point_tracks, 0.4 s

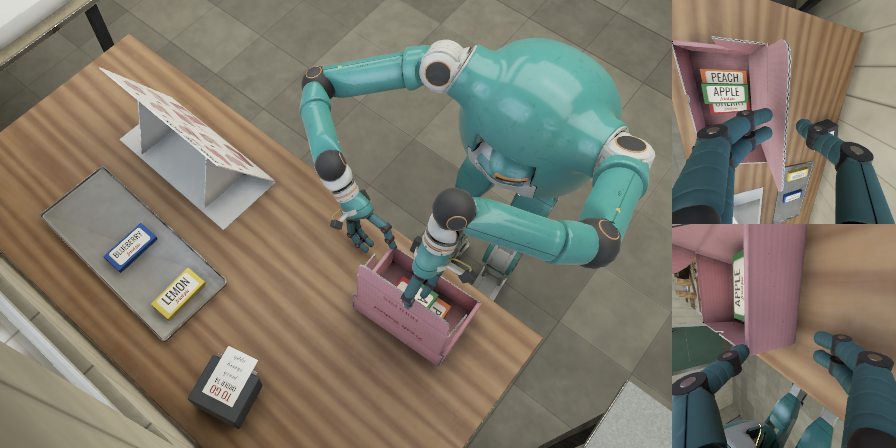R 103 49 1564, 49 79 37, -63 3 78, 71, tips 0 -47 145, 12 41 147, -12 41 146. L 152 137 1229, -19 69 70, -57 50 -65, 26, tips 0 22 145, 12 -21 147, -12 -21 147. Base. Camera 1479, -1 -45 -89
0: (353.3, 204.0, 1.520)
1: (390.1, 243.0, 1.529)
2: (364.6, 243.4, 1.599)
3: (0.000, -0.047, 0.145)
4: (0.012, 0.041, 0.147)
5: (-0.012, 0.041, 0.146)
10: (432.6, 253.2, 1.145)
11: (408.1, 301.1, 1.214)
12: (419.7, 287.4, 1.244)
13: (0.000, 0.022, 0.145)
14: (0.012, -0.021, 0.147)
15: (-0.012, -0.021, 0.147)
base: (0.000, 0.000, 0.000)

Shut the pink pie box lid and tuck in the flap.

0: (354.1, 206.3, 1.528)
1: (388.7, 245.1, 1.544)
2: (366.7, 244.8, 1.605)
3: (0.000, -0.037, 0.146)
10: (430.4, 261.0, 1.168)
11: (406.7, 306.9, 1.239)
12: (418.3, 293.0, 1.268)
13: (0.000, 0.022, 0.146)
